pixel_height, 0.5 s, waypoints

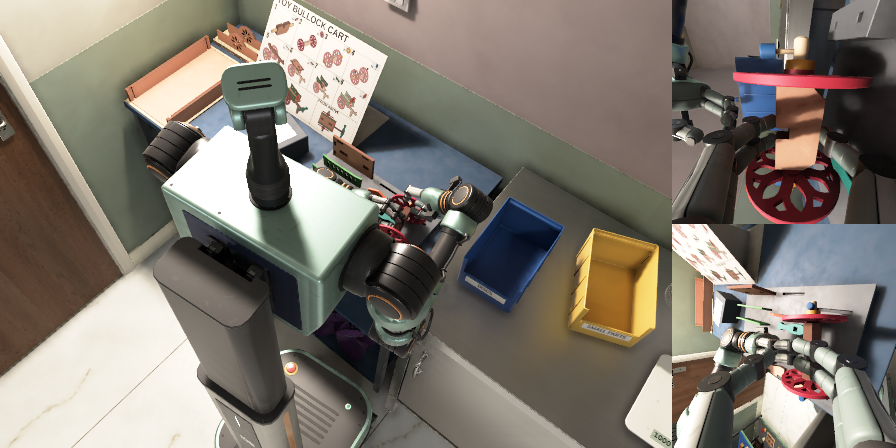R 201 1187 862, -43 73 54, 70 64 -32, 19, tips 0 -18 146, 12 17 147, -12 18 147. L 171 1280 870, 87 6 -49, -4 100 5, 42, tips 0 44 145, 12 -15 146, -12 -14 146. Base. Camera 1367, 0 83 56, 100 0 0

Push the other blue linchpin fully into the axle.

R396233155482530517501t500500500i500500500m500500500 L396219086502500499485t500477496i500517493m500517493 B500500500
